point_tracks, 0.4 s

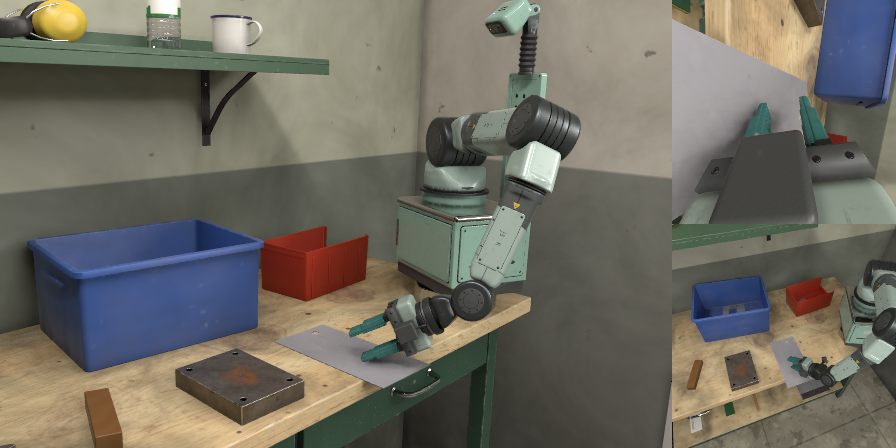R 49 223 1203, -87 40 28, -44 -89 -10, 41. Camera 505, 2 -98 -21
0: (419.7, 319.4, 1.169)
1: (368.3, 356.4, 1.206)
2: (354.1, 327.6, 1.200)

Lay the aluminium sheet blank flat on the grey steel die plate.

0: (419.5, 321.9, 1.164)
1: (368.0, 359.7, 1.199)
2: (353.5, 330.5, 1.193)
